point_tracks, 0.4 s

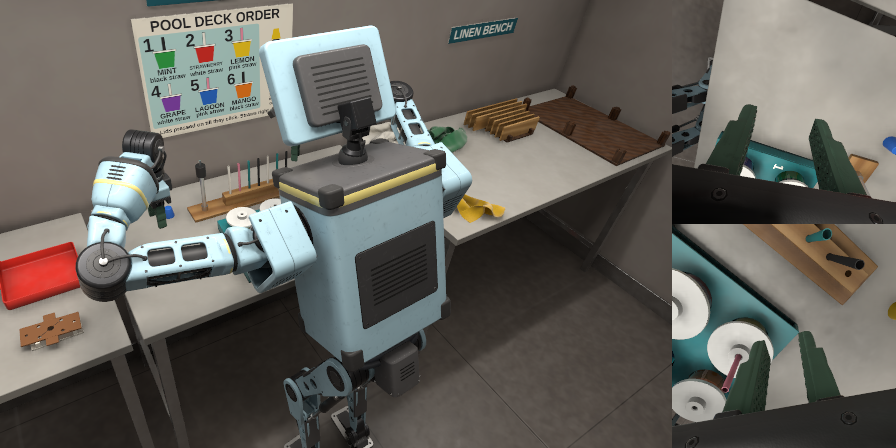R -135 -231 1632, -8 76 64, 13 -63 77, 26. L -452 -17 1237, -9 76 64, -62 -55 56, 46. Base. Camera 1086, 9 -76 -64
0: (295.5, 121.5, 1.556)
1: (293.1, 157.4, 1.615)
2: (295.7, 150.2, 1.650)
10: (148.8, 177.3, 1.160)
11: (151.0, 209.3, 1.255)
12: (161.9, 223.4, 1.218)
base: (0.000, 0.000, 0.000)

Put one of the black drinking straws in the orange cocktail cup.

0: (286.3, 113.9, 1.611)
1: (284.5, 148.8, 1.671)
2: (287.1, 141.9, 1.706)
10: (148.7, 177.4, 1.160)
11: (150.9, 209.4, 1.255)
12: (161.8, 223.4, 1.218)
